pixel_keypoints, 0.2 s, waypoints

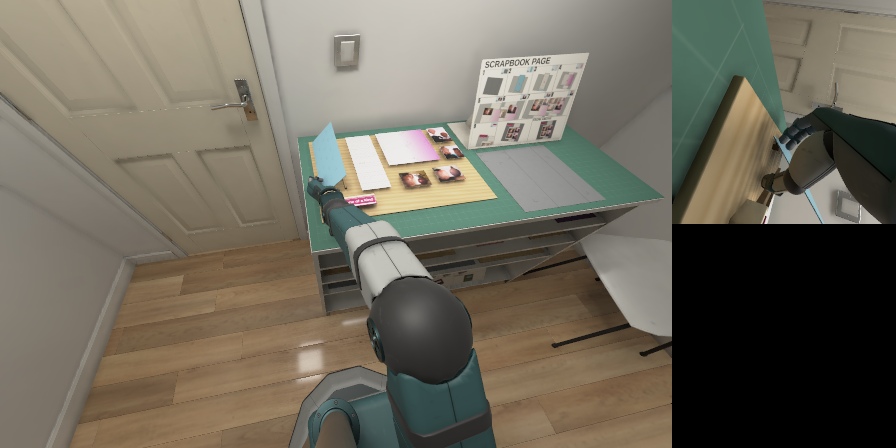R -27 -125 766, 36 -31 88, -88 -43 20, 52, tips 15 13 125, 21 81 125, 4 80 125. Base. Head 77 55. Camera 576, 0 -57 -82

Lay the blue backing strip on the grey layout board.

R477451496501449498481433496t500500500i500499501m500500500 B500500500
